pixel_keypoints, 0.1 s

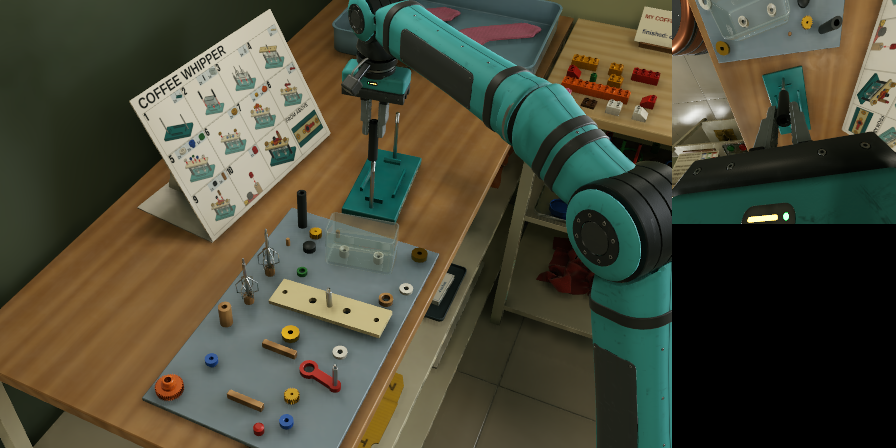R 69 -173 1361, -1 75 66, -95 -22 24, 17. Camera 980, 1 -75 -67

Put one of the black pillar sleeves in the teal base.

R540283510541370510531367508
